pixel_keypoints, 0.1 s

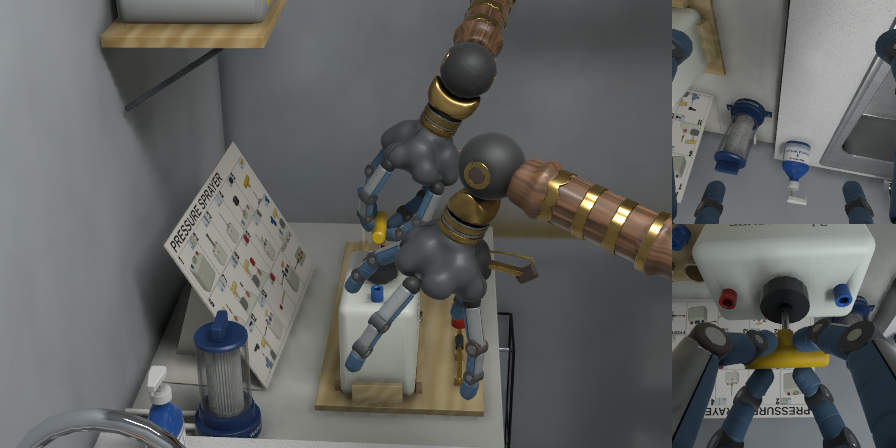R 76 -4 1769, -42 78 46, -74 0 -67, 29, tips 0 -22 179, 25 0 179, -1 27 179, -29 2 179. L 100 147 1503, -31 77 56, 67 59 -45, 195, tips 0 110 179, 110 0 179, 0 -110 179, -110 0 179. Base. Camera 1084, -3 -89 -45

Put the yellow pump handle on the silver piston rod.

R581402500559494500535494499t500497500i503500500m501503500r498500500 L605562500i500500500r500500500 B500500500
